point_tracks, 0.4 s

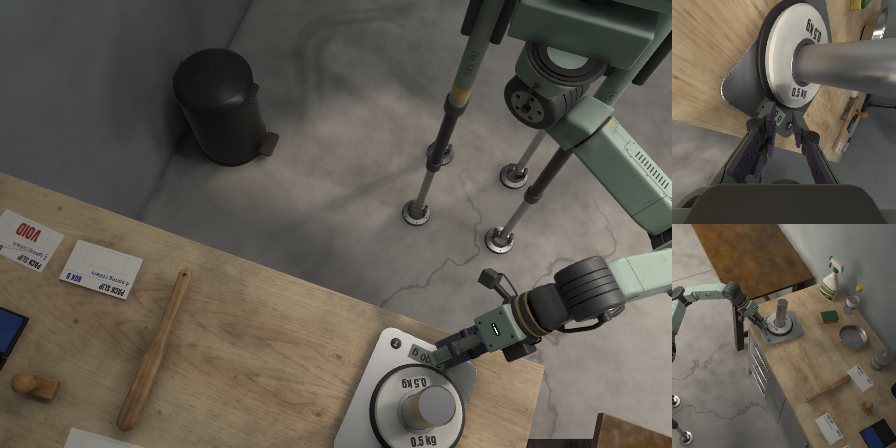R 169 202 894, -65 48 59, -67 1 -75, 21. Camera 1883, -1 -35 -94
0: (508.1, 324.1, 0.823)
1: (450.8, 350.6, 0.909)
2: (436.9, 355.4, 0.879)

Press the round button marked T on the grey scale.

0: (471.9, 304.7, 0.826)
1: (415.4, 333.2, 0.906)
2: (408.3, 336.5, 0.891)
